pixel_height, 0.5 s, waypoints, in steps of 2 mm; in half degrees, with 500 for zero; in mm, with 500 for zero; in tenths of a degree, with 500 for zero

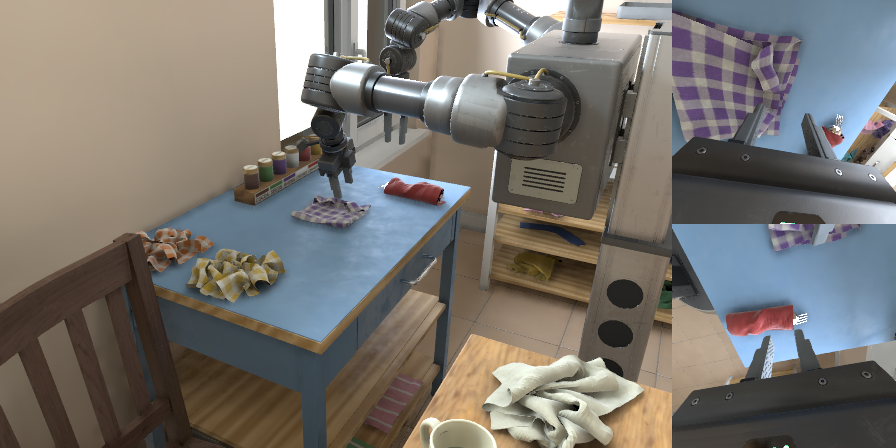R 155 463 1513, 0 100 0, -87 0 49, 30. L 15 565 1429, 17 94 29, 46 -34 82, 53. Base. Camera 1385, 0 43 90, 100 1 0

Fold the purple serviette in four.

R394138461 L323197411476500514482
